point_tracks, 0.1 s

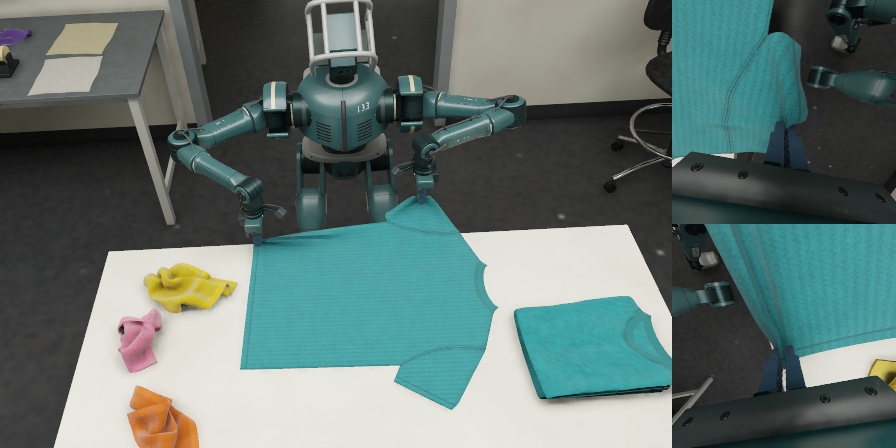R -235 50 1996, 3 70 72, 3 72 -70, 6. L 262 -77 2038, 3 70 71, -4 -71 70, 3. Base. Camera 2281, -4 -70 -71
0: (252.4, 211.3, 1.910)
1: (257.5, 236.4, 2.005)
2: (257.0, 242.8, 1.987)
10: (422.4, 168.5, 1.953)
11: (419.6, 195.5, 2.047)
12: (420.6, 200.7, 2.030)
base: (0.000, 0.000, 0.000)

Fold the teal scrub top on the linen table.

0: (252.6, 207.0, 1.922)
1: (257.7, 231.9, 2.017)
2: (257.2, 238.4, 1.998)
10: (421.9, 164.0, 1.961)
11: (419.2, 191.2, 2.054)
12: (420.1, 195.8, 2.039)
